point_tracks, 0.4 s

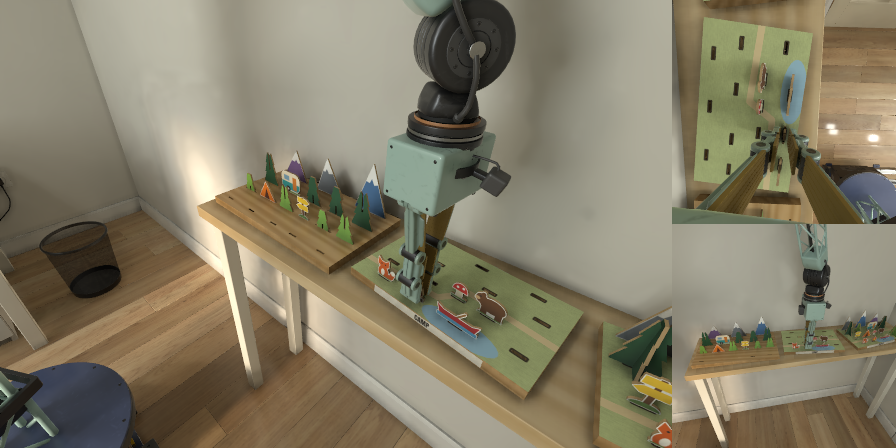R 130 94 545, -1 84 54, -75 35 -56, 16. Camera 1184, 0 -84 -54
0: (427.5, 218.1, 0.480)
1: (422.9, 276.9, 0.555)
2: (409.0, 287.0, 0.535)

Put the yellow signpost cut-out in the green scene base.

0: (430.1, 202.7, 0.467)
1: (425.2, 265.0, 0.542)
2: (410.9, 275.0, 0.522)
